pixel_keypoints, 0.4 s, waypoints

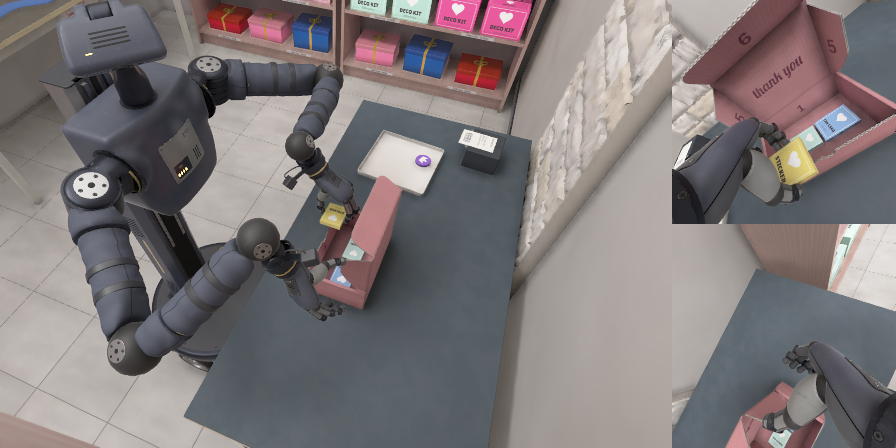R 7 125 828, 68 -3 73, -4 100 9, 81, tips 15 -1 124, 21 95 125, 4 95 125, -13 94 122, -28 95 107. L 1 -26 1111, -1 63 77, -93 -30 23, 56, tips 15 -7 124, 24 -78 125, 6 -78 125, -10 -41 60, -22 -41 54. Base. Camera 987, 1 -60 -80

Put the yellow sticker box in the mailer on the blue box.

R459604500504555501501624500t500500500i500499500m500500500r500499500l500500500 L509504424498542431519553433t501493500i500503500m500503499r500500500l500500500
